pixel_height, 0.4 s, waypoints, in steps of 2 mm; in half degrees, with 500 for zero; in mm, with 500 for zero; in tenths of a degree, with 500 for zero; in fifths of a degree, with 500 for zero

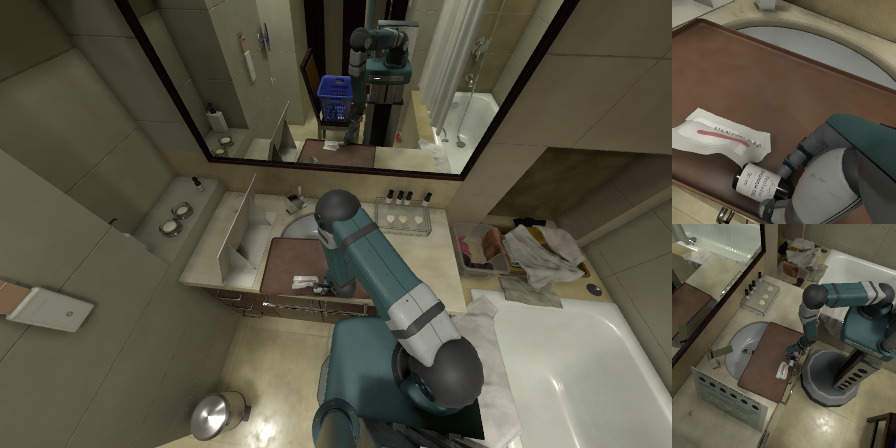R -56 946 325, -41 88 -23, 11 29 95, 12, tips 15 29 124, 16 67 125, 6 44 68. Base. Head 8 55. Camera 1754, 0 82 57, 100 0 0

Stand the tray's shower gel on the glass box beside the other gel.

R335285405501519502488t501507499i500494499m500500497 B500500500 E500500
